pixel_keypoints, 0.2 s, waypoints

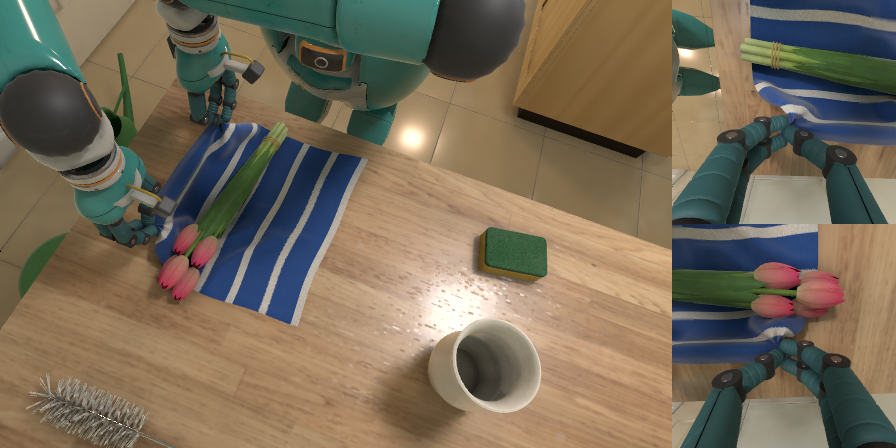R -262 -1 575, -8 40 91, -35 85 -40, 0, tips 0 -7 146, 12 4 146, -12 3 146. L -183 -169 650, -9 41 91, -34 85 -41, 0, tips 0 7 145, 12 -4 146, -12 -3 146. Base. Camera 614, 8 -39 -92

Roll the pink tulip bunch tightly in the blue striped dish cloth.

R328465449358515460351535459t500522487i500485492m500484492 L424285485427377487434359490t500479489i500515493m500515493 B501500500
